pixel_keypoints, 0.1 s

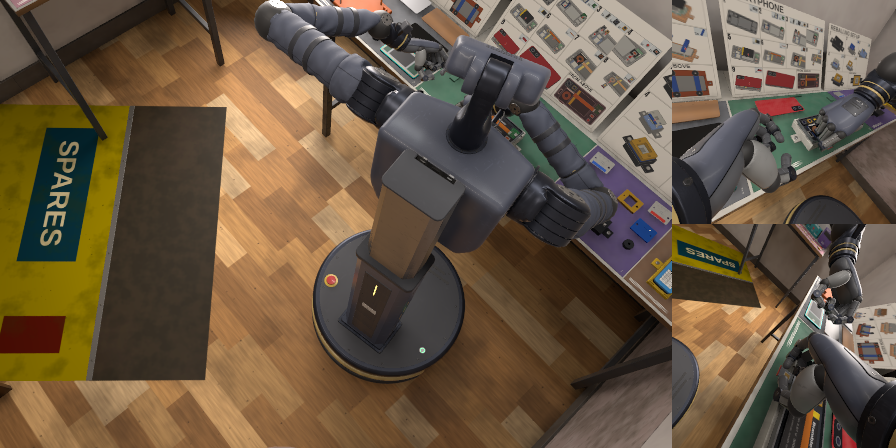R 368 -284 1601, -4 39 92, -72 -65 24, 3, tips 17 33 106, 18 59 107, 6 44 69, -10 41 62, -21 40 56. L 284 -405 1588, 37 87 33, -86 45 -23, 9, tips 18 -30 107, 18 -64 108, 6 -43 74, -10 -40 66, -21 -39 60. Base. Camera 2164, 4 -40 -92

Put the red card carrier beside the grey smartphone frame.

R640311500631351501627345499t500501499i500499500m500500501r500500501l500500500 L586220500597285501603280499t500500500i500500500m500500500r500500500l500500499 B500500500
